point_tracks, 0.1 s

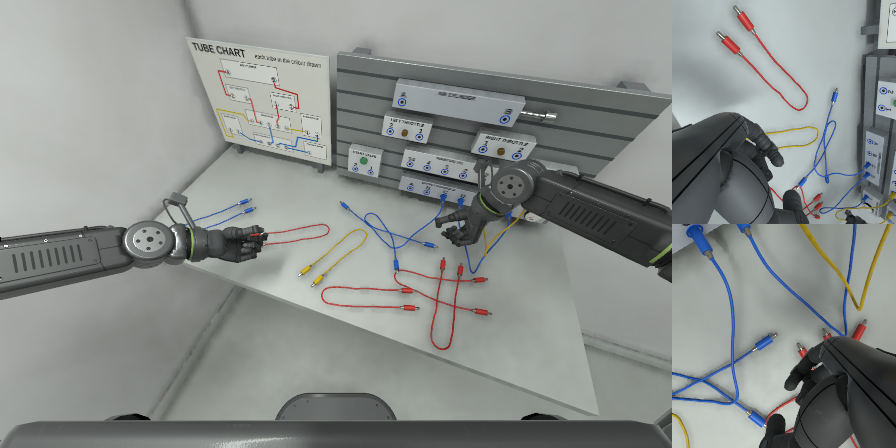R 244 17 610, -79 30 53, 61 51 61, 14, tips 14 21 90, 14 59 92, 6 36 62, -9 34 56, -18 33 50. L -144 18 532, 98 -19 9, 3 -30 -95, 14, tips 14 -21 90, 14 -59 92, 5 -36 63, -8 -33 56, -18 -32 50. Base. Head 0 52. Camera 614, 0 -62 -78
0: (493.1, 214.0, 0.547)
1: (434.3, 226.5, 0.600)
2: (439.5, 233.5, 0.621)
3: (0.014, 0.021, 0.090)
4: (0.014, 0.059, 0.092)
5: (0.006, 0.036, 0.062)
6: (-0.009, 0.034, 0.056)
7: (-0.018, 0.033, 0.050)
10: (207.6, 243.2, 0.522)
11: (264.2, 229.5, 0.516)
12: (268.0, 233.8, 0.548)
13: (0.014, -0.021, 0.090)
14: (0.014, -0.059, 0.092)
15: (0.005, -0.036, 0.063)
16: (-0.008, -0.033, 0.056)
17: (-0.018, -0.032, 0.050)
base: (0.000, 0.000, 0.000)
head: (-0.001, 0.900)

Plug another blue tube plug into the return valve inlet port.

0: (444.9, 197.8, 0.565)
1: (397.1, 219.2, 0.632)
2: (405.3, 222.1, 0.653)
3: (0.014, 0.020, 0.090)
4: (0.014, 0.058, 0.091)
5: (0.006, 0.037, 0.062)
6: (-0.009, 0.034, 0.055)
10: (162.3, 231.4, 0.494)
11: (223.0, 229.2, 0.488)
12: (228.9, 231.2, 0.522)
15: (0.005, -0.036, 0.062)
head: (-0.002, 0.897)
